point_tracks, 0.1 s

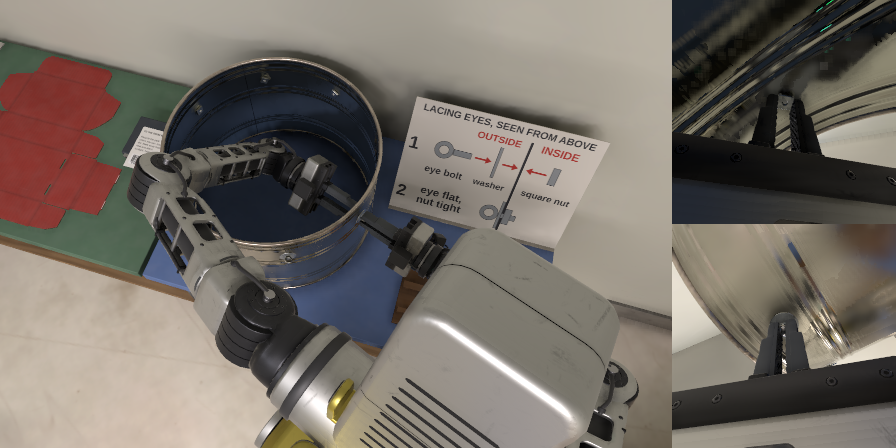R 62 -7 1003, -81 -54 23, -23 66 72, 6. L 30 -26 1009, 81 54 -22, 41 -80 -44, 15. Base. Camera 1117, 1 -41 -91
0: (418.4, 253.3, 0.976)
1: (368.4, 215.2, 0.994)
2: (364.7, 223.9, 1.013)
10: (301.8, 178.1, 1.035)
11: (354.1, 202.5, 1.001)
12: (346.6, 216.9, 1.016)
base: (0.000, 0.000, 0.000)

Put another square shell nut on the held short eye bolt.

0: (417.9, 252.9, 0.976)
1: (368.4, 215.0, 1.001)
2: (363.5, 223.5, 1.007)
10: (301.5, 178.6, 1.035)
11: (351.4, 206.9, 1.002)
12: (348.9, 213.5, 1.017)
